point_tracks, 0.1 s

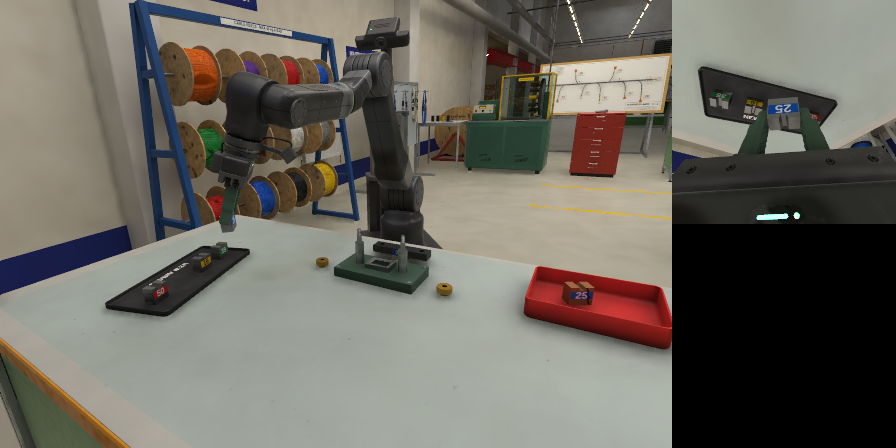R -208 -18 720, -28 91 29, 9 33 -94, 36. Base. Camera 1257, -5 -95 -30
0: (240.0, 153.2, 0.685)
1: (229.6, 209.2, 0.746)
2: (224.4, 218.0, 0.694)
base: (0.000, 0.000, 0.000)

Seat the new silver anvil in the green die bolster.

0: (271.8, 149.9, 0.693)
1: (258.2, 209.8, 0.729)
2: (259.3, 212.7, 0.710)
